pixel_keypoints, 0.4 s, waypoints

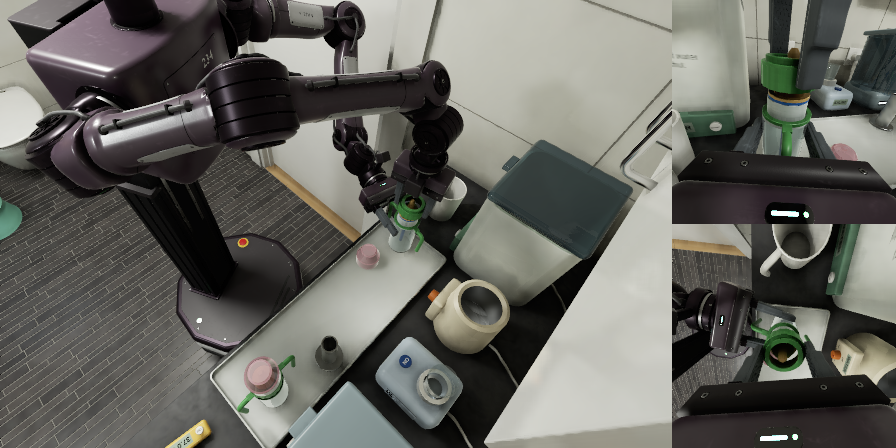R 167 -42 766, -2 56 83, 83 48 -30, 57. L 164 2 834, 49 81 -33, -86 41 -30, 57. Base. Camera 775, 2 -56 -83

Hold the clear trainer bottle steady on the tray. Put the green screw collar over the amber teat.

R587414504561460501589482504 L541442500555509501579491499 B500500500
